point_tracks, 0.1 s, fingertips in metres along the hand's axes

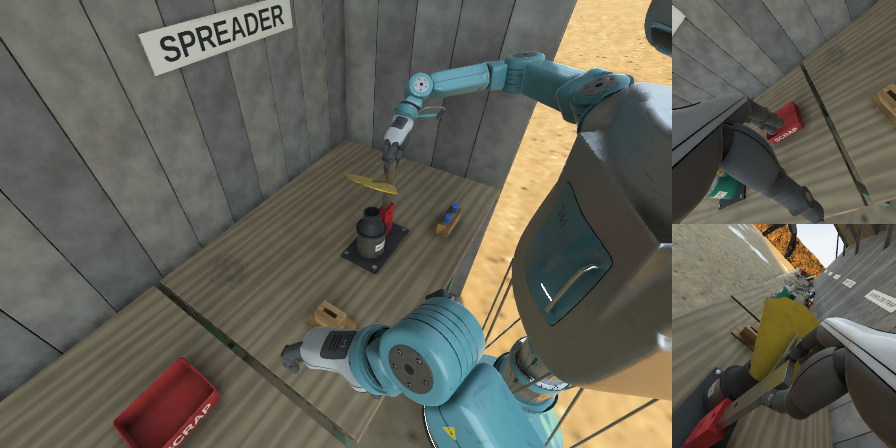R 156 -159 907, -10 84 53, -58 38 -72, 18, tips 15 25 124, 15 72 125, 6 45 63. L -1 211 451, 4 72 69, 92 24 -30, 96, tips 15 12 123, 21 -106 124, 4 -106 125. Base. Camera 784, -4 -72 -69
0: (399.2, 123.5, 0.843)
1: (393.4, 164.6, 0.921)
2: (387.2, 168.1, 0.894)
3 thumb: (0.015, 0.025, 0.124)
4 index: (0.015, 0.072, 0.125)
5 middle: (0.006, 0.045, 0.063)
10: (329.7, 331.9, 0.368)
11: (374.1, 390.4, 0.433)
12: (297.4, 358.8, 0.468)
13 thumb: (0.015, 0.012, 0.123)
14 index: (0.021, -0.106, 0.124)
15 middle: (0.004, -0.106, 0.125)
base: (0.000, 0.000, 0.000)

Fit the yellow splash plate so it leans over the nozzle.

0: (397.2, 133.0, 0.855)
1: (390.8, 173.3, 0.928)
2: (387.1, 175.7, 0.912)
3 thumb: (0.021, 0.066, 0.106)
4 index: (0.023, 0.028, 0.104)
10: (330.6, 331.8, 0.367)
11: (374.8, 390.3, 0.433)
12: (297.9, 358.6, 0.468)
